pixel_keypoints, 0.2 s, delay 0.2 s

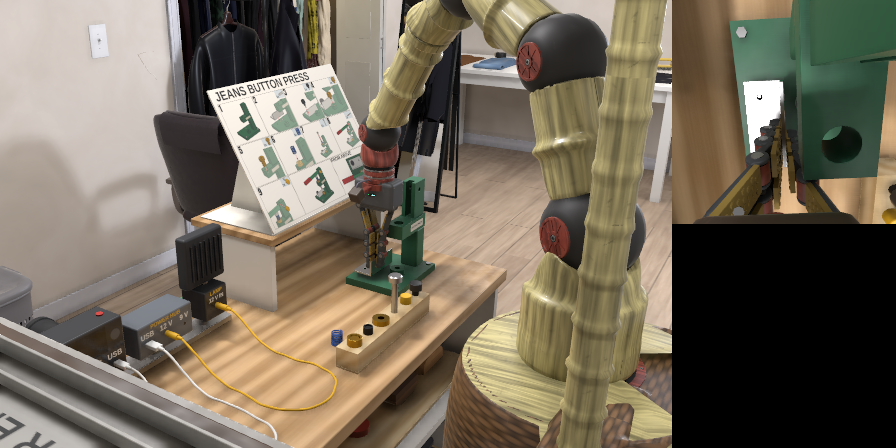R 88 73 1511, 0 93 36, 83 20 -52, 3. Base. Camera 668, 0 -93 -36

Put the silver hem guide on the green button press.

R541477502536554501542556503 B500500500
